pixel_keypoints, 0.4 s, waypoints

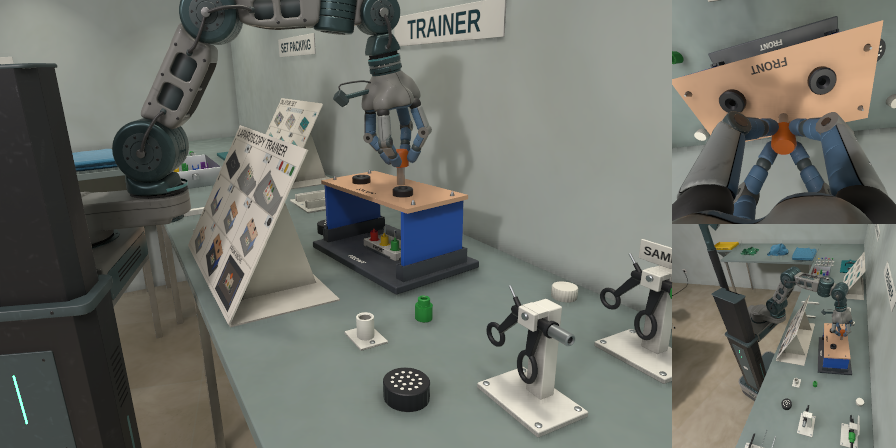R 126 -136 993, 21 91 36, 44 -41 80, 27, tips 0 -23 157, 23 0 158, 0 22 157, -23 0 157. Base. Camera 390, -5 -95 -30

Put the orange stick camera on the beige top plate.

R552312503561407509566399497t500513494i477498488m500481490r522498489 B500500500
